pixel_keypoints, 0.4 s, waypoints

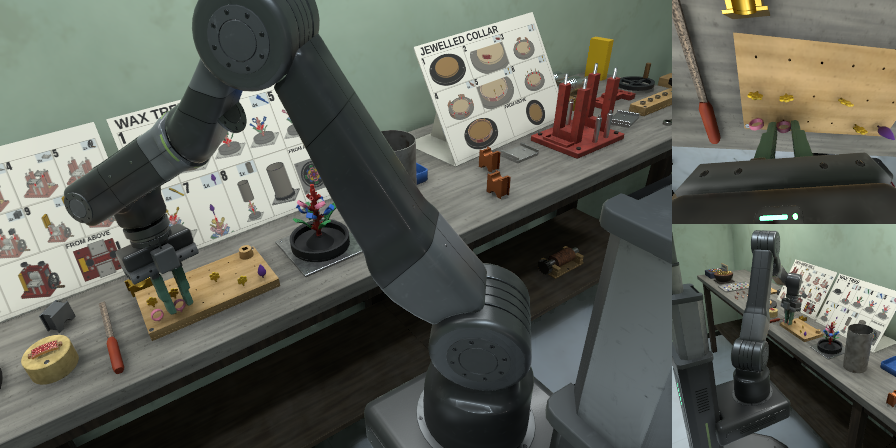R -265 131 847, 21 88 42, 77 -41 49, 20. Base. Camera 584, -10 -83 -54

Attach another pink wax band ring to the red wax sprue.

R329482481349580493359571483 B500500500
